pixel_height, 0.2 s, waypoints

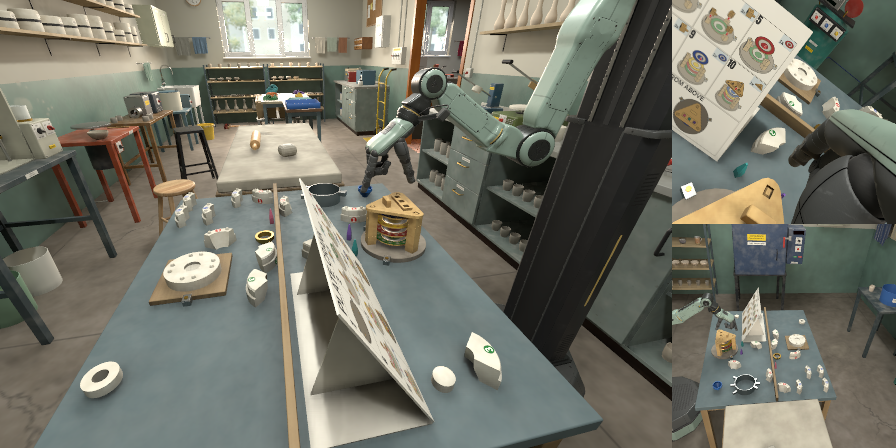R 138 299 777, 11 99 1, -97 11 -21, 81, tips 20 -12 148, 20 124 149, 8 51 92, -13 49 79. Base. Camera 501, 0 48 88, 100 1 0

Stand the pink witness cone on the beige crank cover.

R386182202500500500502t500499500i500501499m500501497r500500499
